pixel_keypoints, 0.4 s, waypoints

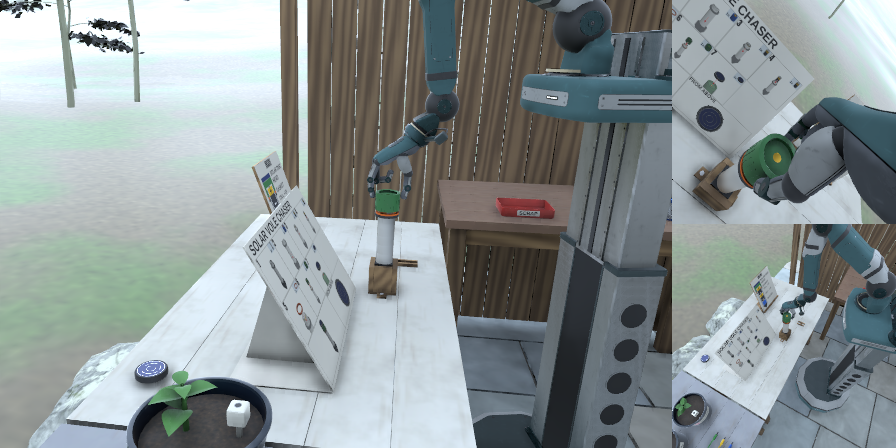R 125 -74 1221, -2 95 31, -100 -3 5, 38, tips 18 10 124, 13 83 125, 6 44 70. Base. Camera 561, 1 -95 -31

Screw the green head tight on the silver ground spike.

R553378501561453501541452500t472507500i528493500m500500499 B500500500
